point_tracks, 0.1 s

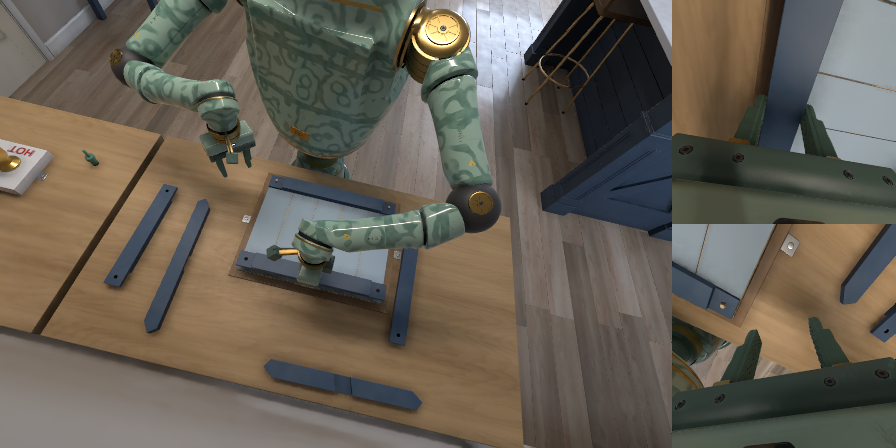R -260 -148 797, -10 46 88, -84 44 -33, 56. L -59 123 762, -10 46 88, 21 -86 47, 40. Base. Camera 794, 10 -45 -89
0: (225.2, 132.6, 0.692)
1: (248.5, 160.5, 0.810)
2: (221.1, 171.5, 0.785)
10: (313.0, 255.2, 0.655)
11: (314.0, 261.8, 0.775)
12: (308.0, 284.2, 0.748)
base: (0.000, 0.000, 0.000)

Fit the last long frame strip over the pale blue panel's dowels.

0: (225.3, 132.6, 0.692)
1: (248.6, 160.5, 0.810)
2: (221.1, 171.5, 0.785)
10: (312.3, 256.5, 0.662)
11: (312.7, 265.7, 0.778)
12: (308.2, 282.1, 0.758)
